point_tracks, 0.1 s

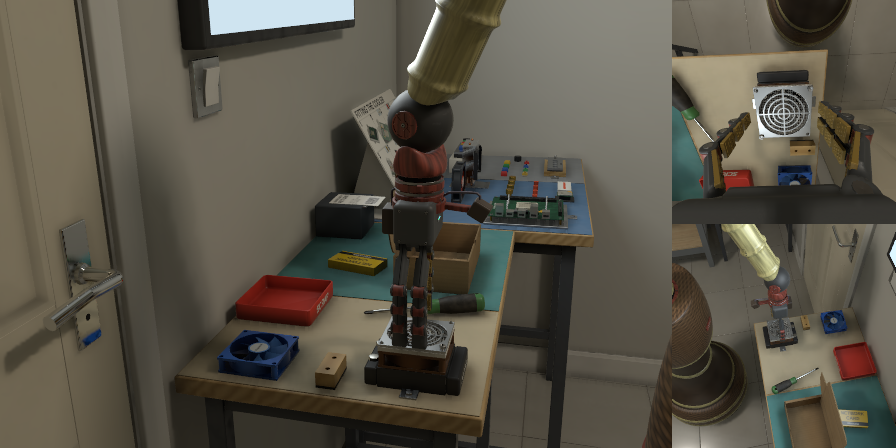R 113 133 958, 3 95 31, -29 31 -91, 106. Camera 506, -3 -95 -30
0: (417.8, 237.0, 0.920)
1: (424.6, 300.2, 1.015)
2: (408.0, 339.7, 0.900)

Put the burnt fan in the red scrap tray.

0: (418.0, 242.5, 0.922)
1: (424.7, 305.0, 1.017)
2: (408.1, 345.1, 0.902)
